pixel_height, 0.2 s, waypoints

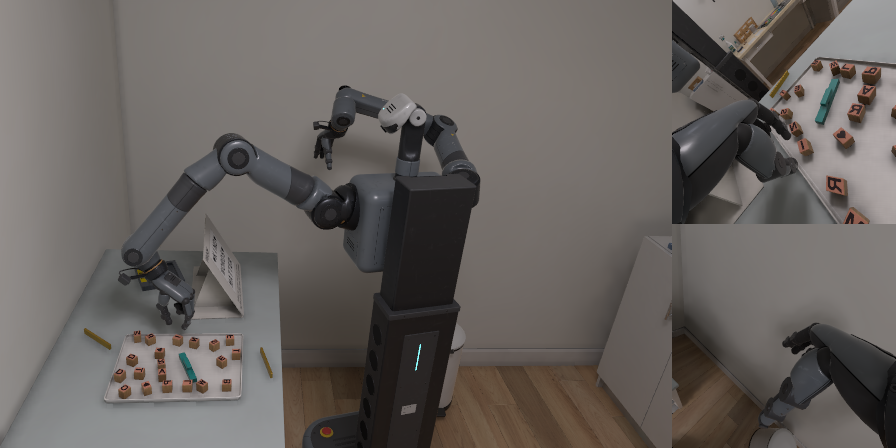R 12 628 1856, 0 100 0, -32 0 95, 96, tips 17 -13 122, 29 106 123, 6 107 125, -18 107 121. L -345 897 1239, 0 100 0, -99 0 15, 16, tips 17 -24 123, 26 -69 125, 6 -44 75, -13 -40 66. Base. Camera 959, 4 42 91, 100 -8 0

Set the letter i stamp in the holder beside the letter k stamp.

R323159331 L177326051500499500501t500500500i500500500m500501500r500500500 B500500500
